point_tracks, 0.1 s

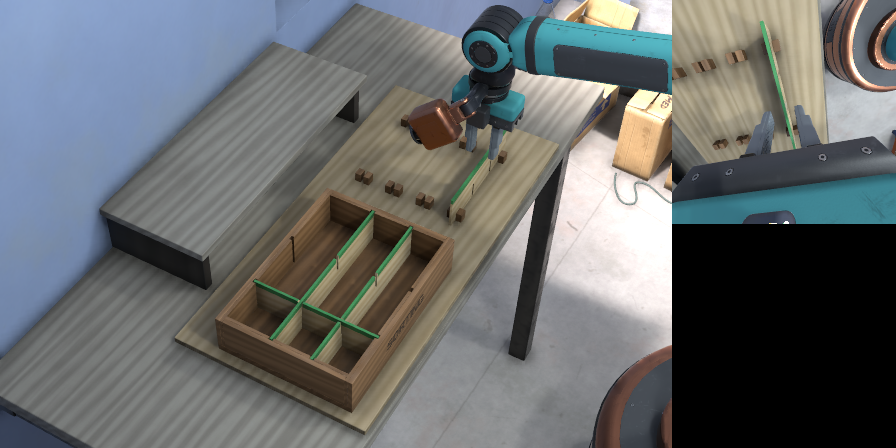R 248 -130 1895, 1 70 72, 86 36 -36, 30. Camera 1374, 0 -70 -72
0: (488.0, 90.5, 1.809)
1: (468.0, 141.0, 1.904)
2: (494.9, 151.0, 1.886)

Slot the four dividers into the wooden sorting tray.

0: (487.7, 91.6, 1.811)
1: (467.8, 141.9, 1.906)
2: (494.7, 152.0, 1.888)
